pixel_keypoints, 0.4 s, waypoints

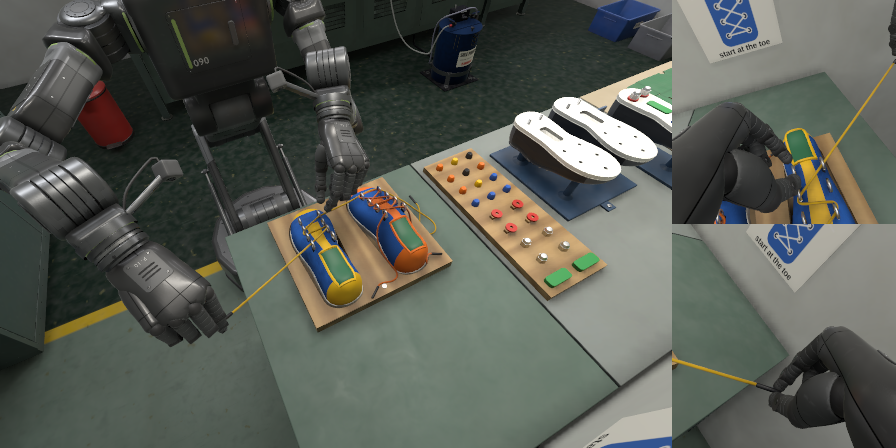R -161 132 441, 21 71 67, 78 29 -56, 0, tips 15 39 124, 16 55 125, 7 44 66, -10 42 58, -22 41 52. L -19 -41 586, -25 83 50, -51 -55 66, 4, tips 15 -33 124, 16 -60 125, 6 -44 75, -10 -40 66, -21 -39 59. Base. Camera 604, -4 -60 -80

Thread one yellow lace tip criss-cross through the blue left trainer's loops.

R376587620415643610423655610t501507498i501493498m500500500r500499501l500500500 L506367500484458502493470496t500500500i500500500m500500500l500500500 B500500500
